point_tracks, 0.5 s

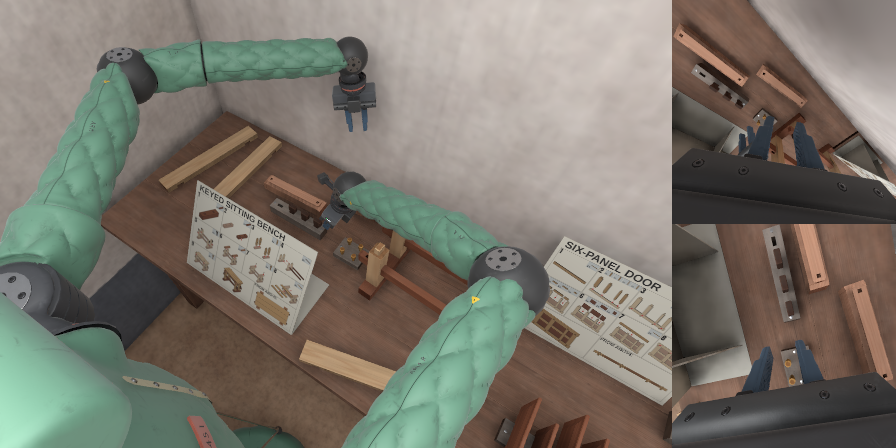R -15 -10 1245, -25 37 89, 57 -69 45, 33. L 61 -273 1176, 13 63 77, 99 -4 -14, 29. Base. Camera 1193, -1 -55 -83
0: (340.5, 202.6, 1.138)
1: (324.7, 225.7, 1.234)
2: (335.0, 213.5, 1.257)
10: (352.5, 87.5, 1.084)
11: (365.6, 124.4, 1.173)
12: (348.2, 125.7, 1.180)
base: (0.000, 0.000, 0.000)

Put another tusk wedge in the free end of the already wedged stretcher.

0: (329.7, 199.8, 1.203)
1: (314.4, 221.3, 1.298)
2: (324.2, 209.6, 1.322)
10: (352.4, 87.5, 1.084)
11: (365.5, 124.5, 1.173)
12: (348.1, 125.8, 1.180)
